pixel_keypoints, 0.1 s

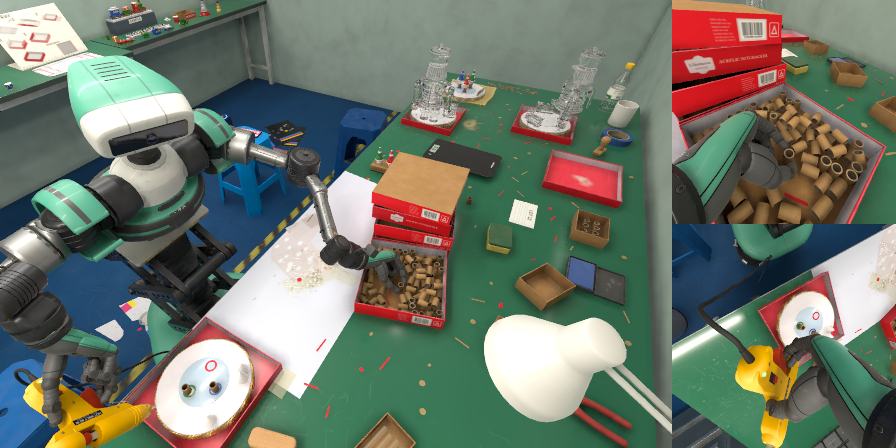R -411 290 561, 7 100 -6, 26 5 96, 61, tips 15 10 124, 23 89 125, 6 83 125, -10 43 56, -22 42 50. L 174 165 955, 52 82 23, -63 55 -55, 12, tips 15 -28 125, 15 -66 125, 7 -43 74, -10 -40 66, -22 -39 60. Base. Camera 809, -2 -72 -70

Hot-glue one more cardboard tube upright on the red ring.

R244654500224782513264754487t501514499i499486499m500495499r500500500l500500500 L541536500560592502564584498t500494500i500505500r500500500l500500500
